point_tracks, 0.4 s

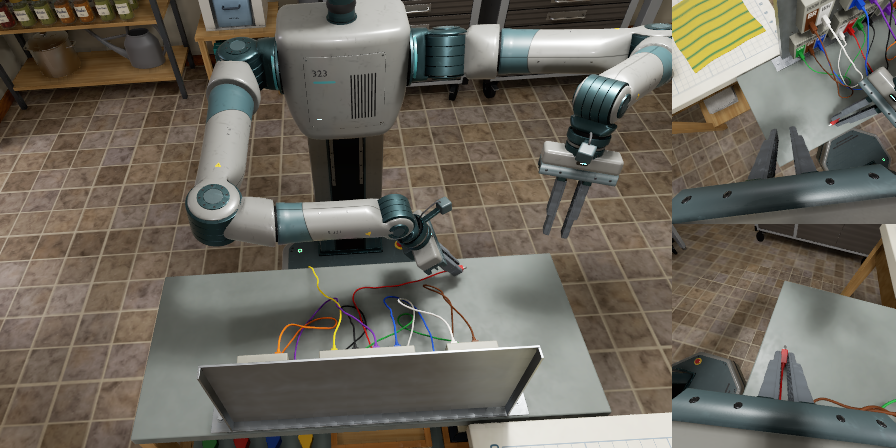R 269 98 1143, 61 43 67, 17 75 -64, 11. L 429 9 976, -5 84 55, -95 -20 23, 22. Base. Camera 1002, -5 -64 -77
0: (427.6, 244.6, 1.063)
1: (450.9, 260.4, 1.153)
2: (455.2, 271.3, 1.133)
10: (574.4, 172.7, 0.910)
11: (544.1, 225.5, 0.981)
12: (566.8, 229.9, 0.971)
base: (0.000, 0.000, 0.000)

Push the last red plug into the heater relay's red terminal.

0: (388.0, 228.2, 1.020)
1: (418.4, 254.5, 1.095)
2: (418.6, 262.0, 1.082)
10: (574.2, 172.5, 0.910)
11: (544.0, 225.3, 0.980)
12: (566.6, 229.7, 0.971)
